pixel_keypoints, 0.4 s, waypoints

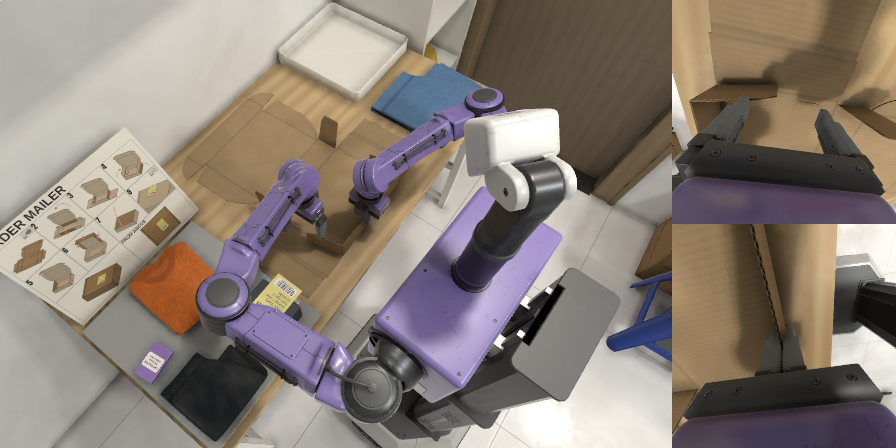R 86 -18 1205, 1 46 89, 81 51 -27, 7. L -81 -5 1165, 2 46 89, -81 -52 28, 94. Base. Camera 1867, -1 -46 -89

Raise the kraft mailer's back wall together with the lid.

R531458509526488507532493509 L465461500451477500487513499 B500500500
